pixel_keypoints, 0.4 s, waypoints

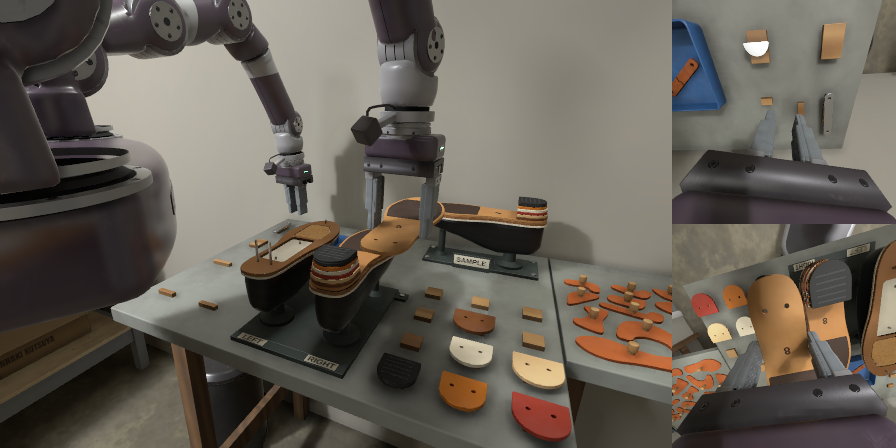R 89 -1 500, 0 95 32, -87 -16 47, 65. L -104 -42 973, 8 93 36, -76 -17 63, 26. Base. Camera 359, -1 -95 -32

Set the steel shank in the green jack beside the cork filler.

R568368500588504505538491496 L446410548441471538457473548
